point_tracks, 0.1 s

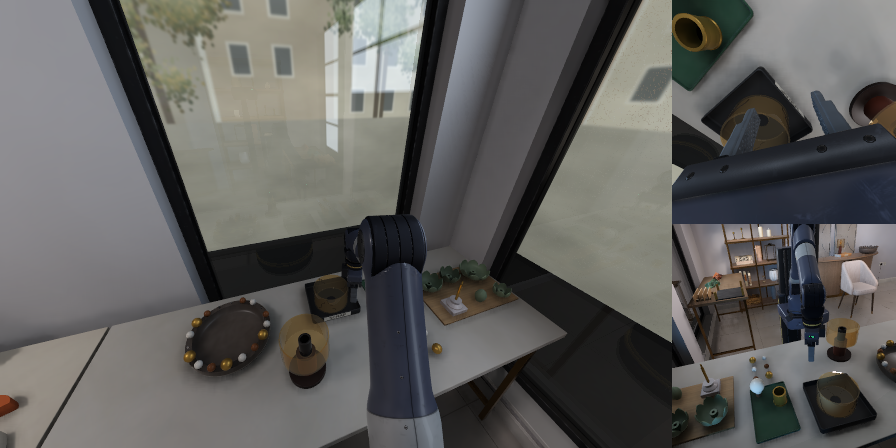R 64 242 810, 0 87 49, -10 49 -87, 66. Base. Camera 775, 0 -87 -50
0: (354.3, 263.9, 0.751)
1: (353.1, 281.3, 0.848)
2: (352.5, 299.2, 0.773)
base: (0.000, 0.000, 0.000)

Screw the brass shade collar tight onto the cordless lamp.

0: (363.5, 263.3, 0.787)
1: (361.1, 280.1, 0.883)
2: (362.0, 297.1, 0.808)
